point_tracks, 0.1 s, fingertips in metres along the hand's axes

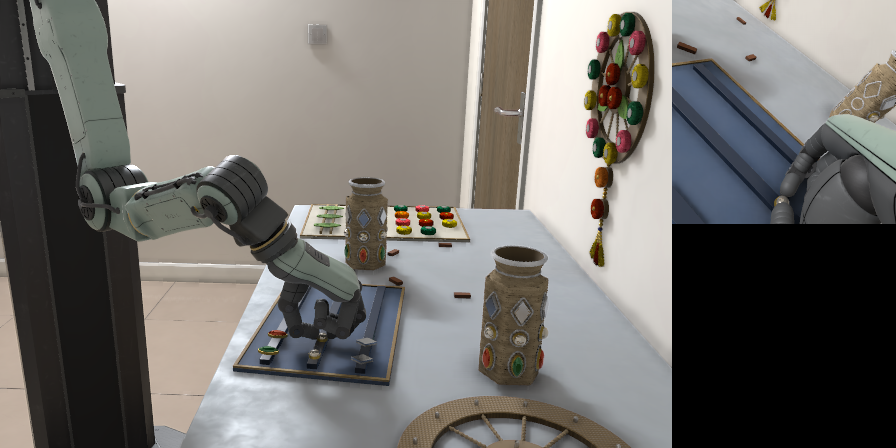R -18 166 899, -4 94 35, 100 1 8, 1, tips 22 41 129, 24 69 131, 8 53 79, -14 50 71. Camera 431, 1 -96 -29
0: (325.1, 262.6, 0.857)
1: (315.2, 339.0, 0.898)
2: (329.9, 338.9, 0.900)
3 thumb: (0.022, 0.041, 0.129)
4 index: (0.024, 0.069, 0.131)
5 middle: (0.008, 0.053, 0.079)
6 ring: (-0.014, 0.050, 0.071)

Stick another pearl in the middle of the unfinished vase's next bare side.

0: (331.1, 259.4, 0.856)
1: (315.5, 335.4, 0.897)
2: (329.3, 336.2, 0.899)
3 thumb: (0.022, 0.048, 0.126)
4 index: (0.025, 0.064, 0.127)
5 middle: (0.008, 0.054, 0.076)
6 ring: (-0.014, 0.051, 0.068)
